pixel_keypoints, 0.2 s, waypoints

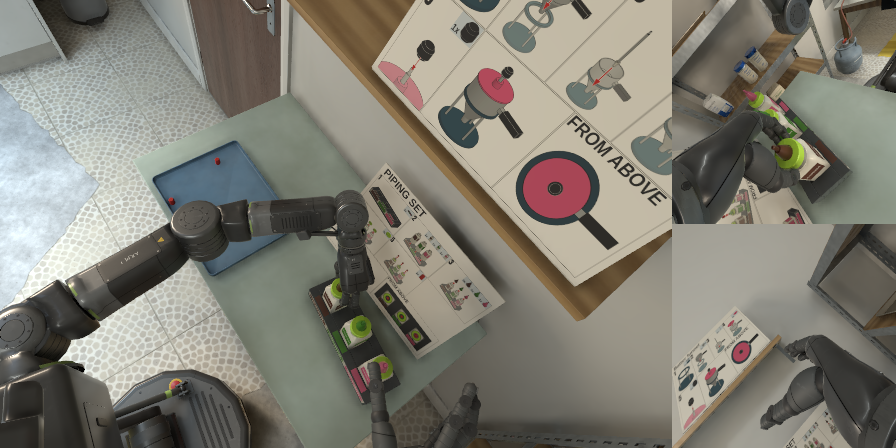R 105 196 497, 22 -91 35, 96 15 -22, 96, tips 15 -12 123, 21 106 124, 4 106 125, -13 107 122, -28 104 102. L 16 152 954, -13 43 89, -25 -89 39, 46, tips 15 -15 124, 24 -77 126, 5 -76 125, -10 -43 56, -22 -42 51. Base. Camera 1067, 13 -44 -89

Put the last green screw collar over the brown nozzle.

R567880500 L513568500496575498514613502t500504500i500496500m500496500r500501504l500501503 B500500500
